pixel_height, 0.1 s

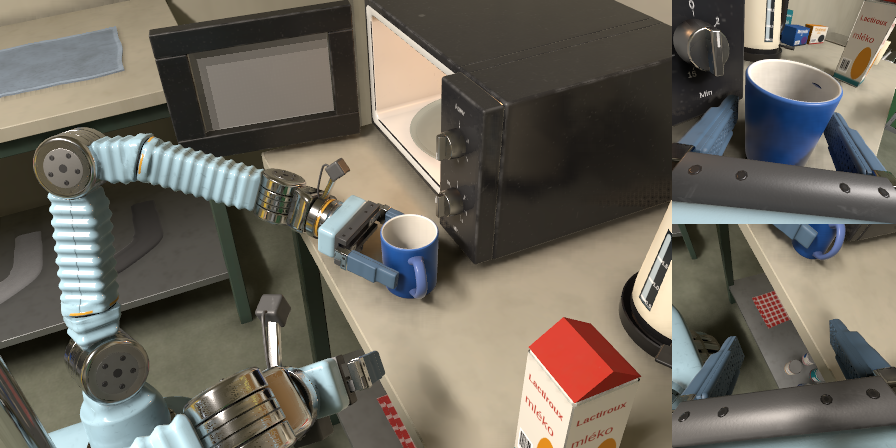R -55 593 474, 28 65 71, 92 -38 -1, 94. L 48 620 706, 83 14 -53, -54 0 -84, 94. Camera 670, -5 62 78, 100 9 0

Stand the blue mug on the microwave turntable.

R332378077500500500500 L406254050500500500500
